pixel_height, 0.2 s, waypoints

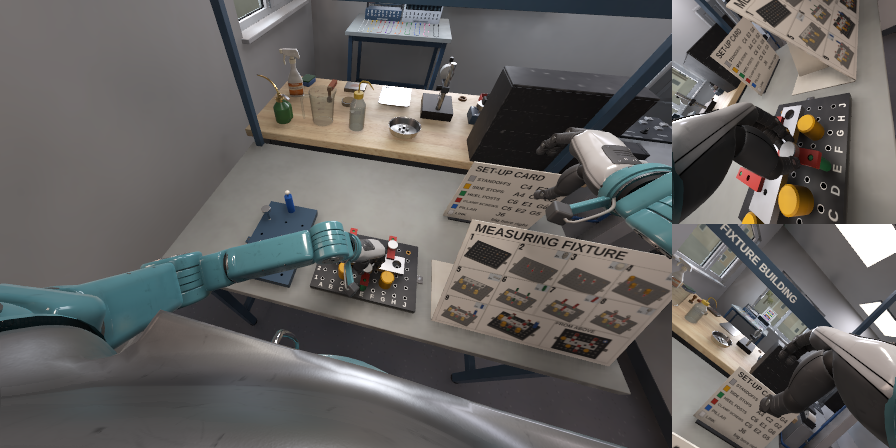R 378 275 322, 14 83 54, 20 -56 80, 65, tips 15 6 125, 24 87 125, 7 87 126. L 83 564 272, 0 100 0, -85 0 -53, 20, tips 16 -30 124, 25 -65 126, 6 -65 125. Base. Head 14 53. Camera 660, 0 80 60, 100 0 0

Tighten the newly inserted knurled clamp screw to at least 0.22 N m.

R545171384500500500501t500500500i500500500m500500500 L366267096499552500485t504464483i497519493m499517492 B500500500
